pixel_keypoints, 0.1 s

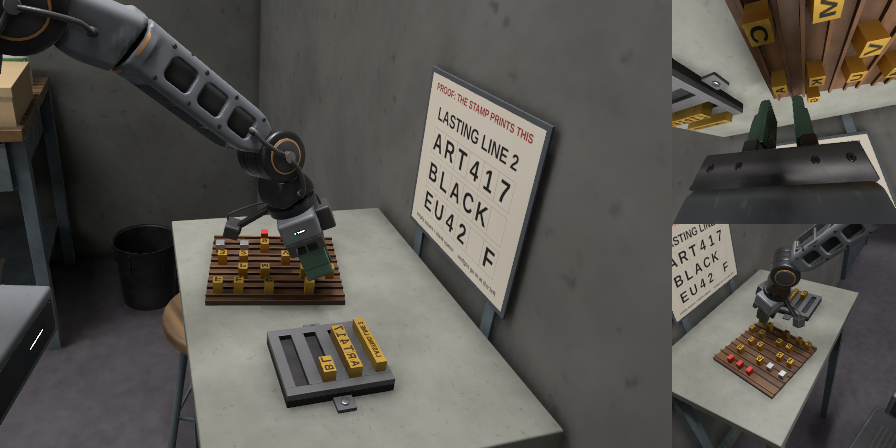R -27 59 863, 32 82 48, -12 -47 88, 23. Camera 1369, 8 -89 -45

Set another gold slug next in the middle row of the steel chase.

R452470508481579507479557507
